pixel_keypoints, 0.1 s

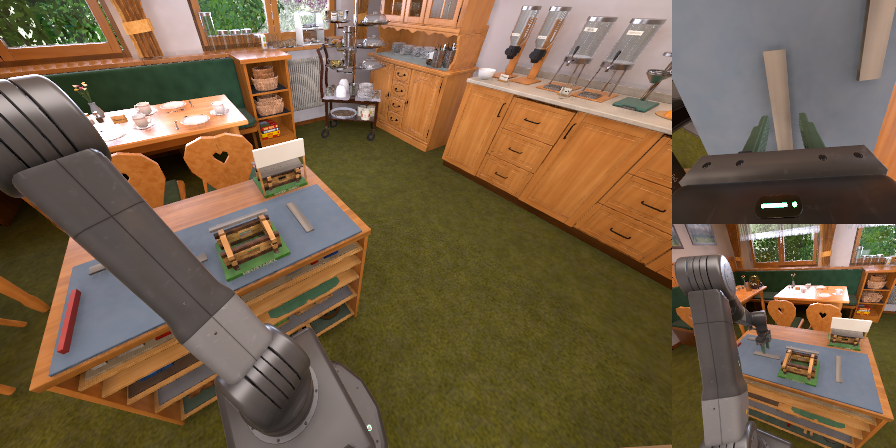R -518 107 720, 0 72 70, -53 -59 61, 42. Base. Camera 1402, 0 -72 -70

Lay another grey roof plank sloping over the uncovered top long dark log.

R311513506 B500500500
